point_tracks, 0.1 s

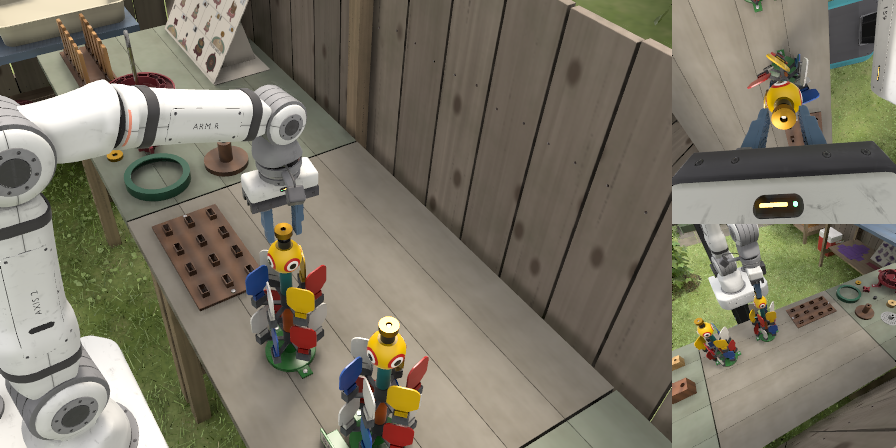R -87 10 1100, -1 73 68, -91 28 -31, 37. Base. Camera 1939, 1 -73 -68
0: (278.5, 171.7, 1.018)
1: (298.4, 224.1, 1.109)
2: (266.0, 233.9, 1.091)
base: (0.000, 0.000, 0.000)

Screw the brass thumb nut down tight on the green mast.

0: (278.4, 171.7, 1.018)
1: (293.7, 219.7, 1.116)
2: (270.4, 238.3, 1.084)
